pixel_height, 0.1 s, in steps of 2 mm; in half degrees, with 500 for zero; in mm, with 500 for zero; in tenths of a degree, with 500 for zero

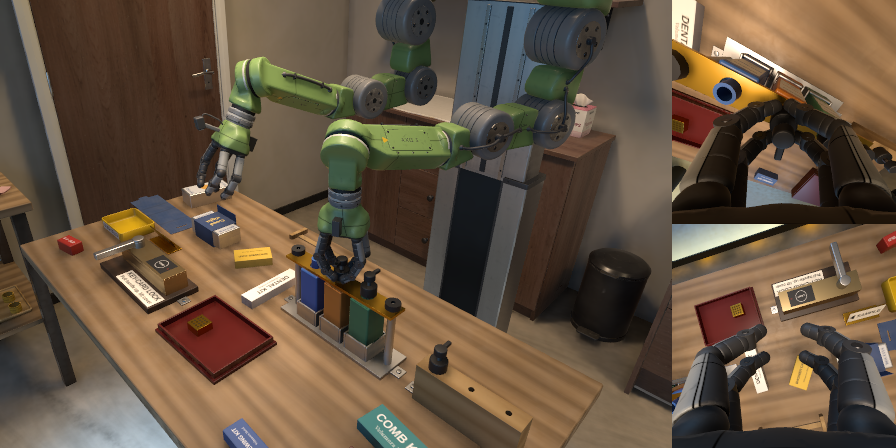R -257 435 977, -37 88 -28, -52 6 85, 37, tips 18 -26 146, 18 26 146, -18 26 146, -18 -26 146. L 26 521 788, 0 100 1, 95 0 -31, 1, tips 20 7 145, 18 -10 146, -18 -9 145, -18 9 145. Base. Camera 1496, 1 47 88, 100 -3 0

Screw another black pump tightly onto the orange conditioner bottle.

R212187530500500500501t500500500i500501500m500500500r500500500 L341270488500556500499t499489495i500517491m500516492r500484492 B500500500
